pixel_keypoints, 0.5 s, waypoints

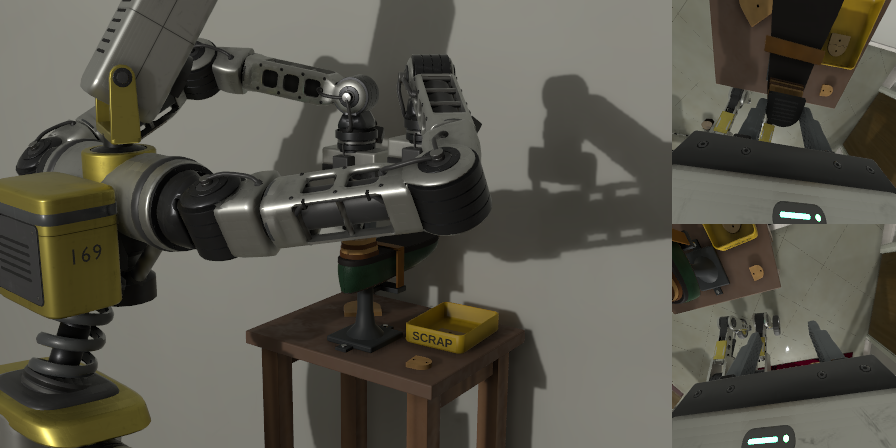R 132 -3 1318, 1 97 24, 78 14 -61, 65. L 35 -8 1527, 1 97 24, 78 14 -61, 46. Base. Camera 582, -1 -97 -24

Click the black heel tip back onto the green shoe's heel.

R591373500565490500614502500 L519397502533506505507499500 B500500500
